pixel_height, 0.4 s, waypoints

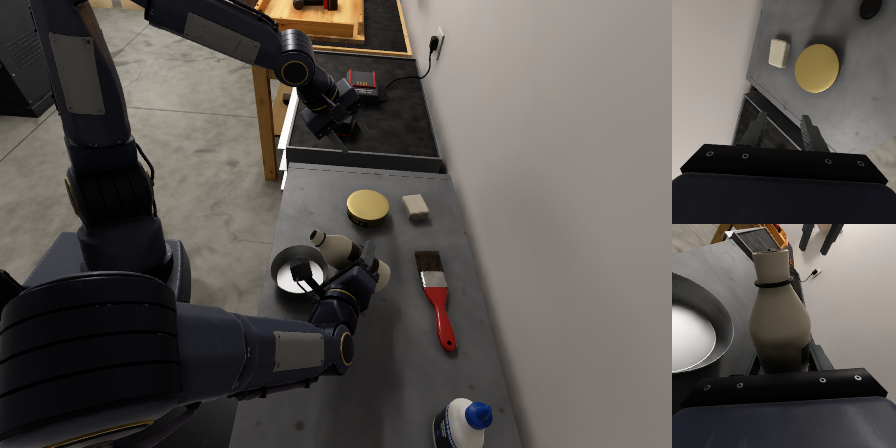R 74 542 400, 28 26 92, 60 -80 4, 57. L 64 440 637, 53 82 21, -77 57 -29, 48. Camera 619, 4 75 66, 100 -6 0

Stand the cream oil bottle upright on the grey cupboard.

R356256078500500500493 L353139178500500501500
